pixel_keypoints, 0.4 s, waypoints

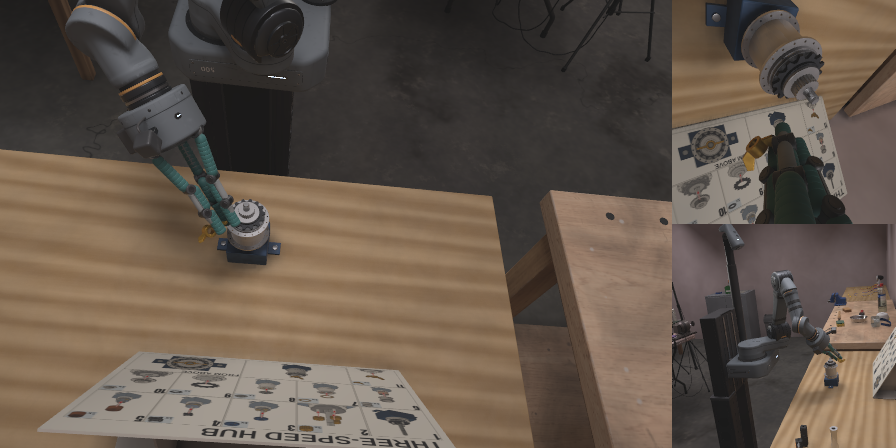R -167 -5 725, 41 82 41, 64 -58 51, 12. Base. Camera 795, 12 -51 -85

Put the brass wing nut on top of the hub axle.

R352364544396466481410452479 B500500500
